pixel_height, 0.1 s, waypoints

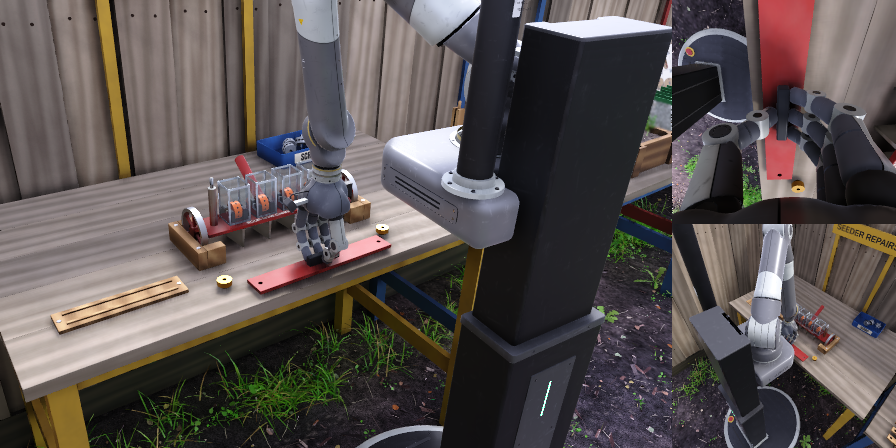R 1 682 1142, -1 100 0, -58 -1 81, 10, tips 0 -19 174, 30 13 177, 0 14 177, -30 14 177. Base. Camera 719, 2 47 88, 100 -4 0

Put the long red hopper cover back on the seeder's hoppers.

R321240060500500500490t500530484i500484493m500483493r500485493 B500500500
